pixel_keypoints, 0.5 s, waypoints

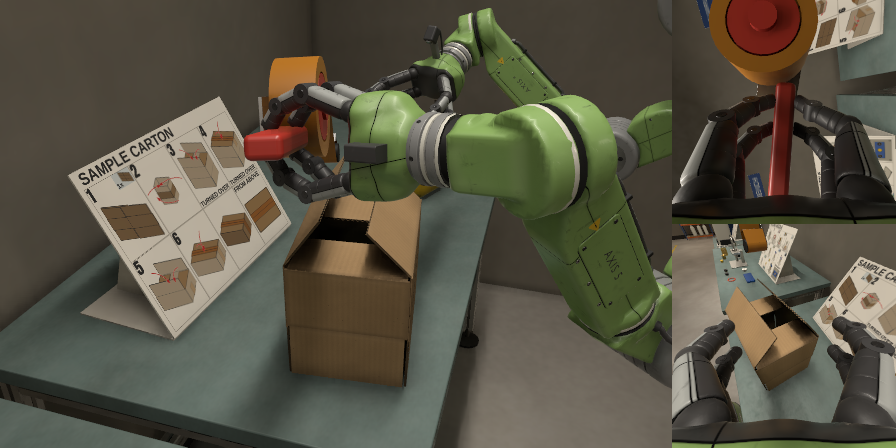R 102 -172 1046, -61 66 -43, -75 -31 59, 109, tips 18 -63 147, 18 62 147, -18 62 147, -18 -62 147. L -46 -81 619, -79 -13 60, 3 97 25, 15, tips 18 16 145, 18 -15 145, -18 -16 145, -18 15 145. Base. Camera 651, -1 -88 -47

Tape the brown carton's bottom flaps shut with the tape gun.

R602278501595353499530327502i500500500m500500500r500500500 L553376481449375483450343490t500471484i500540473m500541474r500463478
